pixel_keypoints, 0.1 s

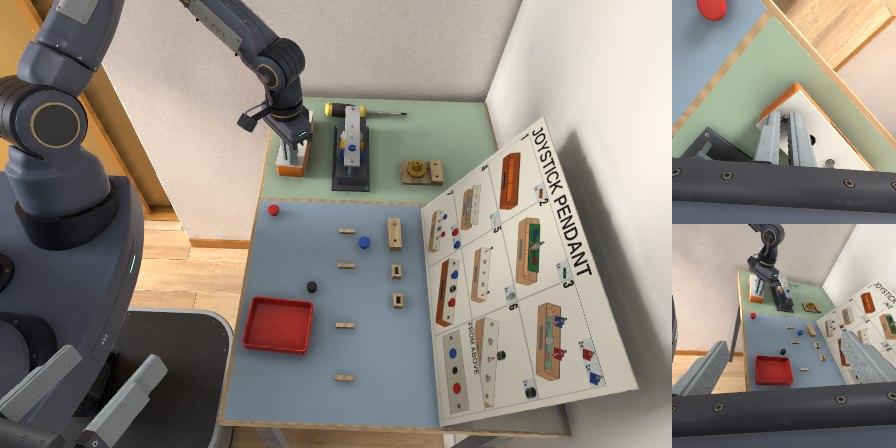R -214 132 395, 35 -54 77, 90 -5 -44, 110. L -98 -146 918, -1 58 82, -61 -65 45, 8. Base. Camera 1524, 1 -57 -82

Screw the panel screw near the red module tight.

R145886500227701500319721500 L449333501453393500454403501 B500500500
